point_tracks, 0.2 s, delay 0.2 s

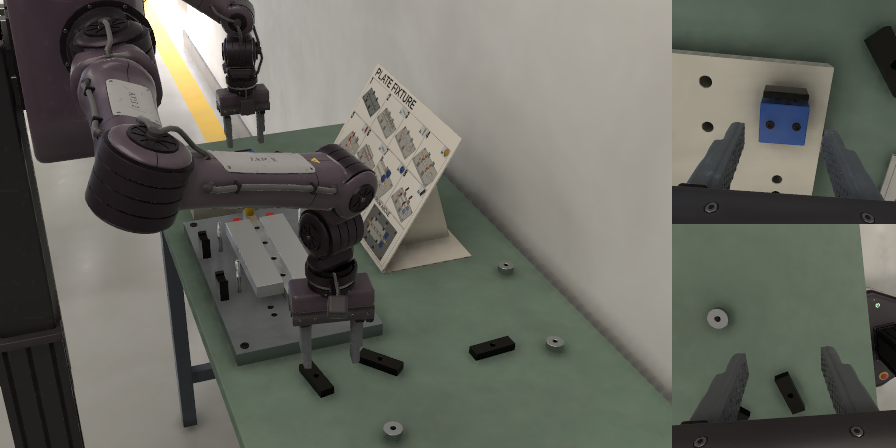R -7 184 1262, -1 86 50, -98 9 -16, 57. L -206 -192 2038, 0 86 51, 94 -17 28, 60. Base. Camera 963, 0 -86 -50
0: (330.2, 283.2, 1.201)
1: (356.7, 351.2, 1.268)
2: (302.9, 357.2, 1.256)
10: (241.2, 88.6, 1.977)
11: (261.3, 135.8, 2.049)
12: (226.8, 140.9, 2.026)
base: (0.000, 0.000, 0.000)

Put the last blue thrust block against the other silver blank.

0: (330.6, 283.3, 1.202)
1: (357.1, 351.3, 1.268)
2: (303.3, 357.3, 1.256)
10: (241.9, 101.0, 1.989)
11: (261.8, 147.4, 2.061)
12: (227.5, 152.6, 2.038)
